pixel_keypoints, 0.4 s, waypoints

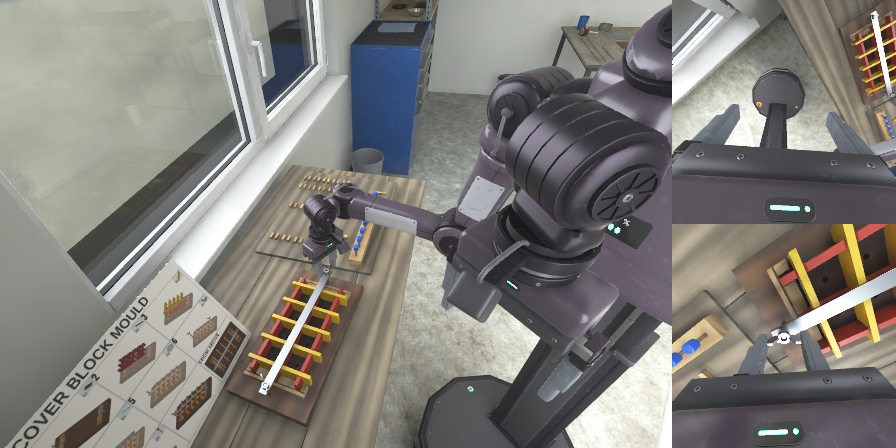R -28 124 1004, 5 75 66, -72 49 -50, 41. L 164 116 359, 6 75 66, -55 -53 65, 110. Base. Camera 854, -5 -75 -66

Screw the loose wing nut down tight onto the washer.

R486518500498564483480563518 L695548500611604500718747501 B500500500
